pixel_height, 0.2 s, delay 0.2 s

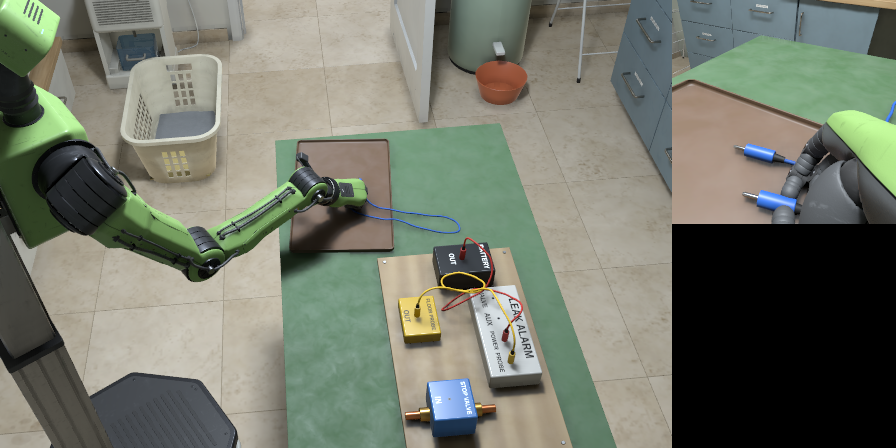R -18 1336 1377, -9 88 47, 98 0 19, 0, tips 18 36 106, 19 57 107, 7 44 65, -10 41 57. Base. Camera 1336, -2 72 70, 100 3 0

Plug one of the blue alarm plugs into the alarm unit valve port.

R346196010500500500501t502520487i504481487m500501499r500501499 B500500500
